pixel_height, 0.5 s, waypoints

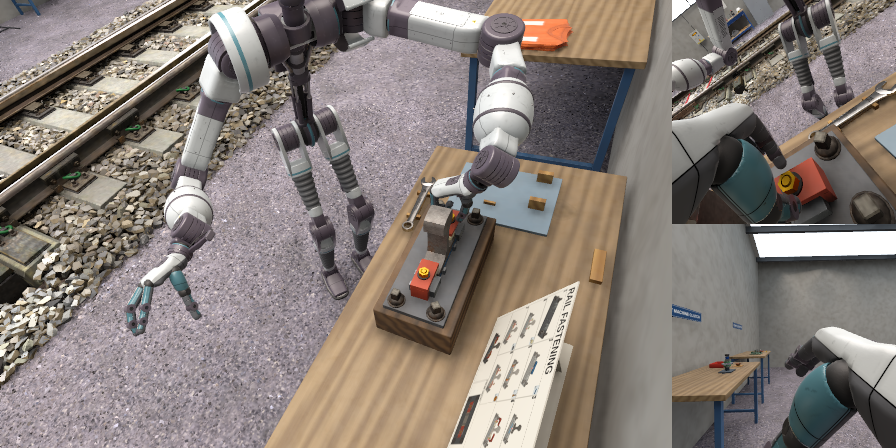R -562 837 556, 15 60 -79, -61 -57 -55, 119, tips 21 -14 152, 30 130 154, 6 130 155. L 174 920 878, 0 100 0, 88 0 -48, 23, tips 22 -27 153, 22 -88 155, 9 -54 90. Base. Camera 1112, -12 71 69, 99 17 0

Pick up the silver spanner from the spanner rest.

R168319274t500500500i500500500m500500500 L448211202500500500498t500498500i500501500m500499503 B500500500
